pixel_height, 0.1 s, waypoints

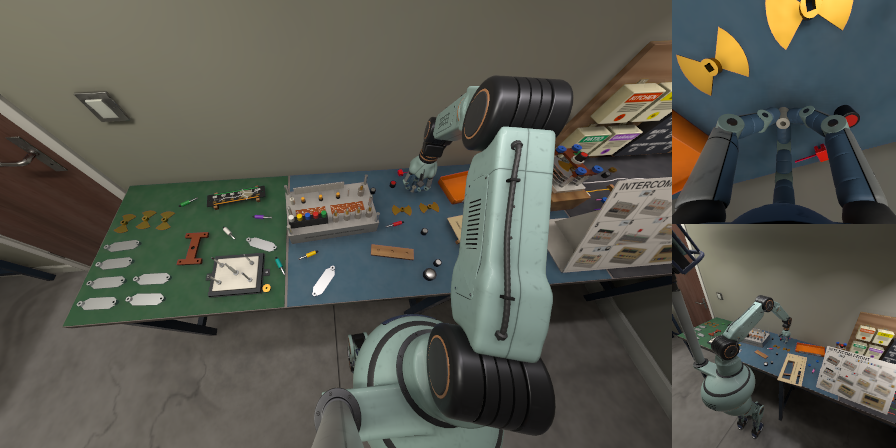R 304 686 561, 0 100 -1, -66 1 76, 9, tips 0 -14 146, 11 6 146, -10 6 146. Base. Head -5 60. Camera 713, 0 87 50, 100 0 0

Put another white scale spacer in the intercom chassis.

R413183049500499500491t500510495i489492493m510494494 B500500500 E499499
